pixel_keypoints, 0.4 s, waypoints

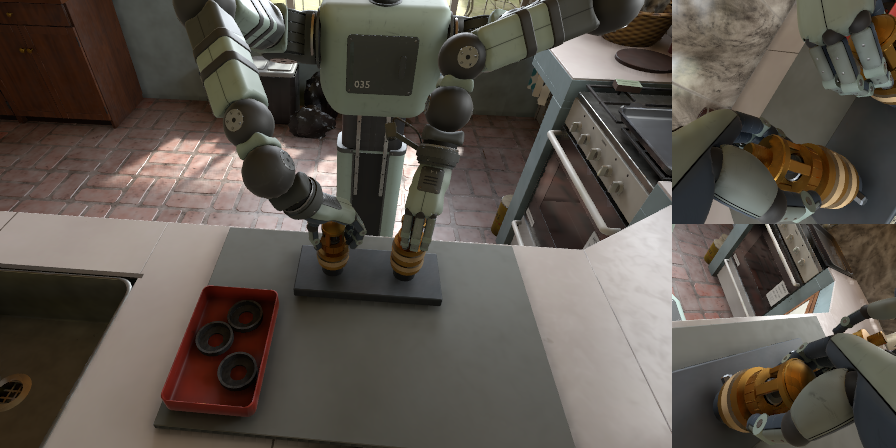R -5 27 702, -1 73 68, 93 -25 27, 41, tips 13 13 105, 18 66 106, 3 66 105, -11 67 102. L 126 13 681, -1 72 69, 31 -66 69, 43, tips 13 -12 104, 18 -69 105, 3 -67 106, -11 -67 102. Base. Camera 610, 1 -73 -69

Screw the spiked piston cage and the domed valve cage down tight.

R496439500486530499505514504t500510498i500494499m500495499r500493500 L585423501571494497577528502t500494500i499503500m500505499r500506500 B500500500
